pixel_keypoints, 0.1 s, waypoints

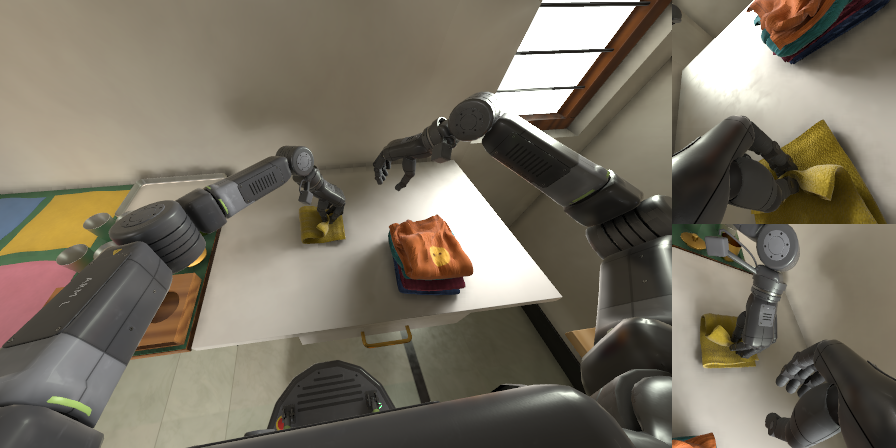R 137 -106 570, -5 61 79, -84 -45 30, 32, tips 15 24 124, 21 70 126, 4 70 125, -12 71 121, -27 73 110. L -22 -16 691, -14 65 74, -97 4 -22, 1, tips 15 -36 125, 22 -52 126, 8 -51 125, -13 -47 122, -28 -49 110. Base. Head -8 48. Camera 1382, 0 -64 -77

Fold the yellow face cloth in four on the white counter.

R566373499562443500544431499t500500501i500500500m500500500r500499500l500499500 L499447499492492501495492498t506454474i497527486m497512493r500499500l500500500 B500499500 E498499
